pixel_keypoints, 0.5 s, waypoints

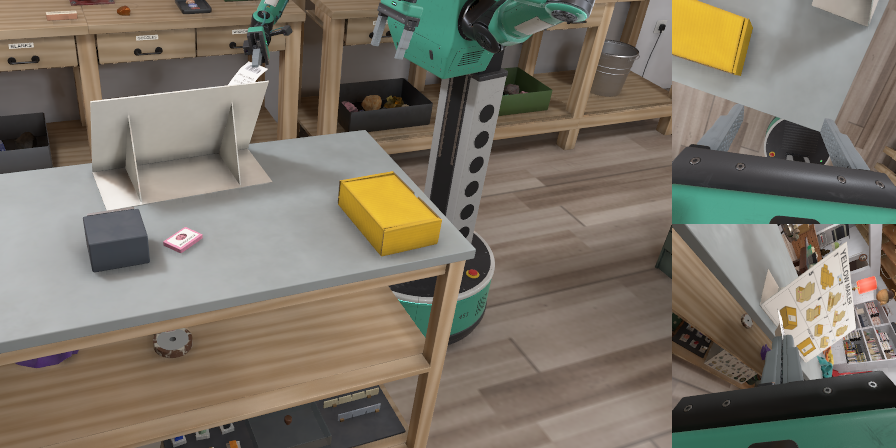R -239 -472 2142, -2 75 -66, -12 -66 -75, 0. L 128 -437 1786, -29 86 41, -54 -50 68, 90. Base. Camera 1823, 7 -83 -56

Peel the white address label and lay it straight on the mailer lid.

R423227500420265498419260501 L566164500538225500563247500 B483642479
